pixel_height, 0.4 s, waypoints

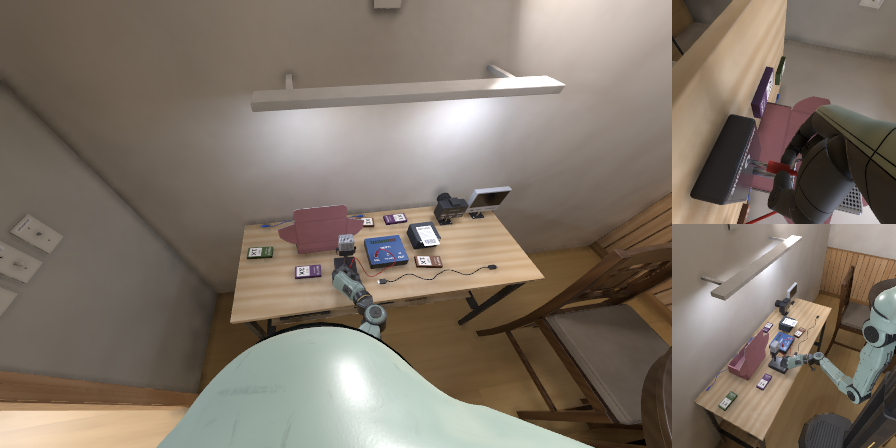R 49 858 457, 18 43 88, -95 -14 27, 3, tips 23 39 128, 25 67 131, 8 54 76, -14 51 68. Base. Camera 947, 0 77 64, 100 0 0

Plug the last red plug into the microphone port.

R347270084500500500498t500505498i501496498m500500500r500499500 B500500500
